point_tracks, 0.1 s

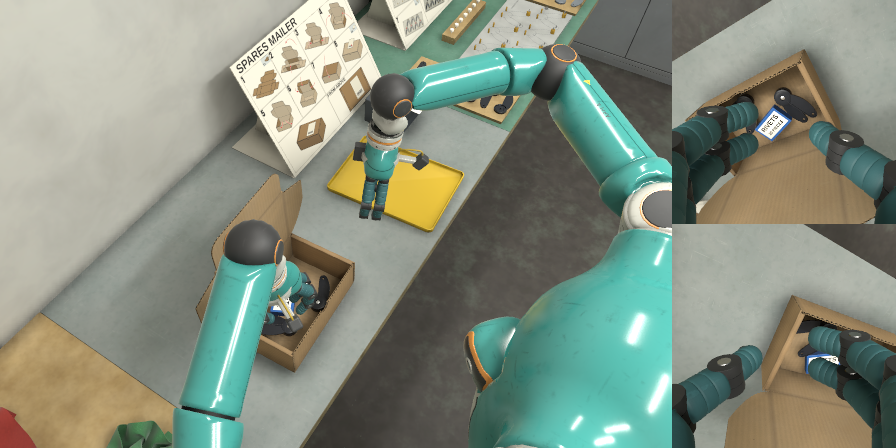R 63 -38 1128, -11 70 71, -7 70 -71, 30, tips 0 -23 145, 12 24 146, -12 24 146. L -85 137 966, 8 45 89, -88 45 -15, 33, tips 0 26 145, 12 -25 147, -12 -25 147. Base. Camera 1881, -1 -61 -79
0: (379.8, 152.1, 1.043)
1: (369.5, 193.6, 1.146)
2: (368.7, 211.7, 1.111)
3: (0.000, -0.023, 0.145)
4: (0.012, 0.024, 0.146)
5: (-0.012, 0.024, 0.146)
10: (268.6, 280.9, 0.860)
11: (266.9, 316.8, 0.962)
12: (296.6, 300.9, 0.970)
13: (0.000, 0.026, 0.145)
14: (0.012, -0.025, 0.147)
15: (-0.012, -0.025, 0.147)
base: (0.000, 0.000, 0.000)

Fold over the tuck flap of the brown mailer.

0: (362.1, 133.0, 1.048)
1: (347.7, 177.0, 1.147)
2: (354.5, 195.0, 1.112)
3: (0.000, -0.026, 0.145)
5: (-0.012, 0.025, 0.147)
10: (251.9, 258.8, 0.846)
11: (253.1, 289.5, 0.956)
12: (285.7, 281.3, 0.955)
